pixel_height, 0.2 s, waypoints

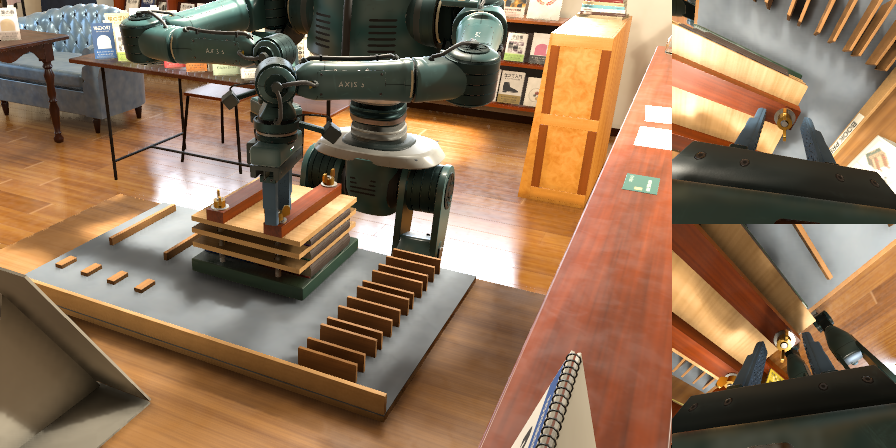R -104 443 1232, 0 100 1, -58 0 82, 50. L -85 443 1019, 0 100 0, -27 0 -96, 50. Base. Camera 603, 1 42 91, 100 -2 0

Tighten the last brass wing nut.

R275164160500483500495 L277209160500476500495 B500500500
